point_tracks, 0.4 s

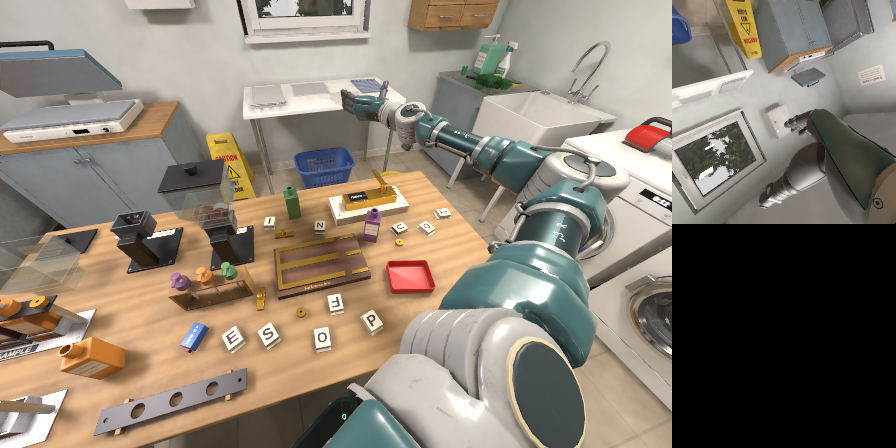R 90 -393 670, 0 -91 42, -91 18 37, 96, tips 15 -12 123, 21 106 124, 4 106 125, -13 107 122, -28 104 102. Base. Head -41 47. Camera 644, 0 -68 -73
0: (367.6, 120.4, 0.620)
1: (384.2, 83.8, 0.649)
2: (347.0, 99.2, 0.692)
3: (0.015, -0.012, 0.123)
4: (0.021, 0.106, 0.124)
5: (0.004, 0.106, 0.125)
6: (-0.013, 0.107, 0.122)
7: (-0.028, 0.104, 0.102)
base: (0.000, 0.000, 0.000)
head: (-0.720, 0.820)

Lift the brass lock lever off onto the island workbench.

0: (377.8, 134.4, 0.646)
1: (374.0, 85.4, 0.631)
2: (350.1, 116.8, 0.717)
